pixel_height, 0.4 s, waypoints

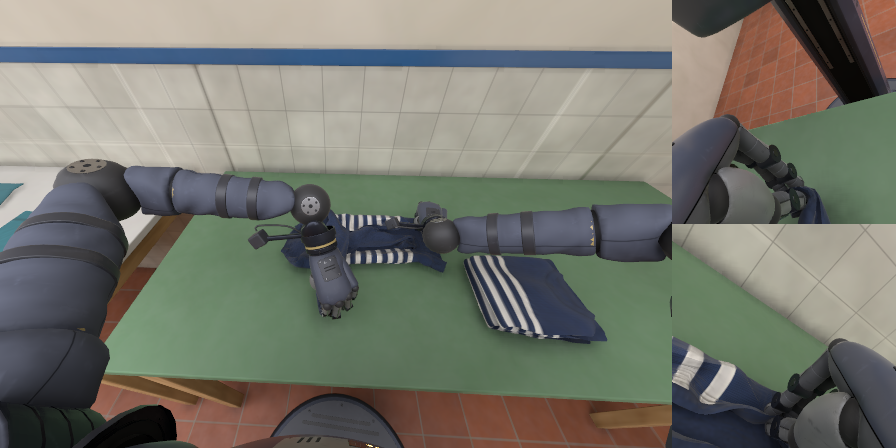R 250 492 476, 10 93 36, 24 -38 89, 0, tips 15 40 125, 22 51 126, 6 49 126, -13 47 122, -28 49 109. L -17 457 202, 0 100 0, -41 0 91, 0, tips 19 -40 125, 23 -53 126, 8 -50 126, -13 -47 121, -27 -49 109. Head 7 46. Camera 520, 0 72 70, 100 0 0

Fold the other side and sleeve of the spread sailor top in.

R416224027500500500501t504535482i497480491m499489494r500501500l500501500 L327310055500502500500t501464481i496519491m496512494r500500500l500499500
